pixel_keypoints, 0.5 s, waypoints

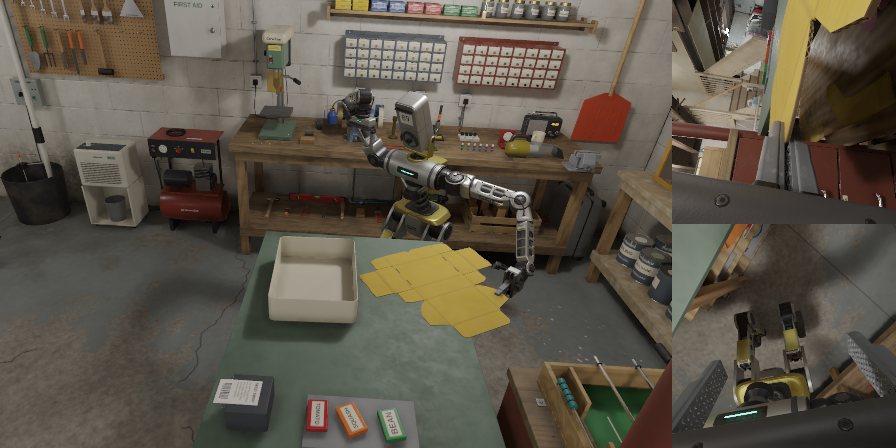R 111 -364 2023, -5 86 50, -74 -37 56, 110. L 613 266 1704, -72 40 -56, 4 84 54, 2. Base. Camera 1926, 5 -86 -50

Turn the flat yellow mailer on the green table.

R526339500 L672580501650599509651596512 B500500500
